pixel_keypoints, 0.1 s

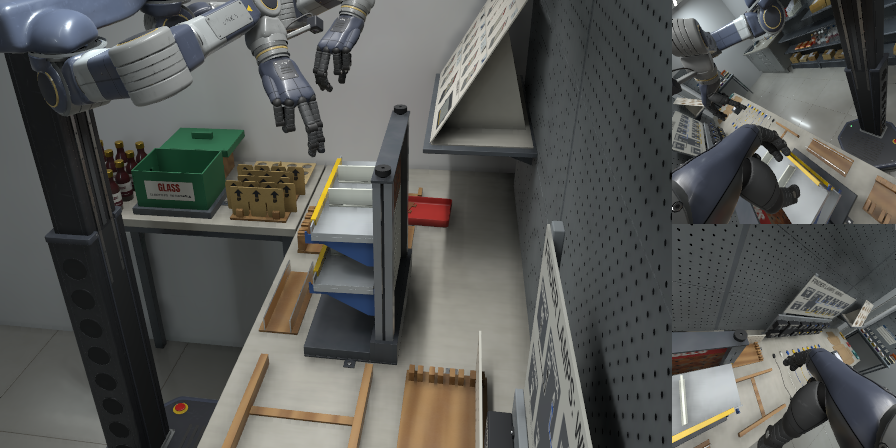R -63 -155 1178, 4 87 49, 50 41 -76, 96, tips 15 -12 123, 24 106 124, 6 106 125, -10 40 66, -22 39 60. L -5 -313 1452, 4 87 50, 58 -42 70, 42, tips 15 -18 124, 24 -75 125, 6 -75 125, -10 -40 66, -21 -39 59. Base. Camera 912, -4 -87 -50

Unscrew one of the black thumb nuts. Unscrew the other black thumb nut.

R458269500449353500478384500t500500500i500500500m500500500r500500500l500500500 L494203500505280501487292498t500500500i500500500m500500500r500500500l500500500 B543498499
